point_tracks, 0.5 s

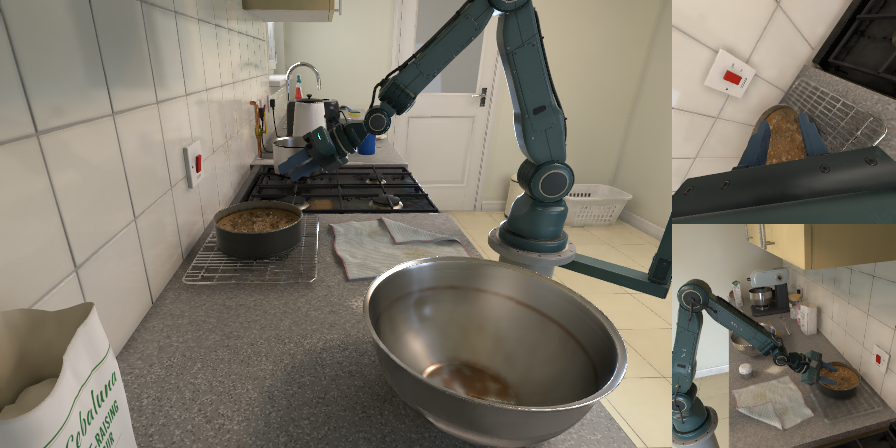R -101 -116 864, -85 44 28, 40 21 89, 38. Camera 376, 0 -92 -39
0: (335.3, 143.3, 0.830)
1: (282.0, 166.1, 0.838)
2: (295.5, 174.8, 0.890)

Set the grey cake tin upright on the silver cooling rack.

0: (346.4, 128.1, 0.815)
1: (292.0, 151.5, 0.823)
2: (305.1, 161.2, 0.875)
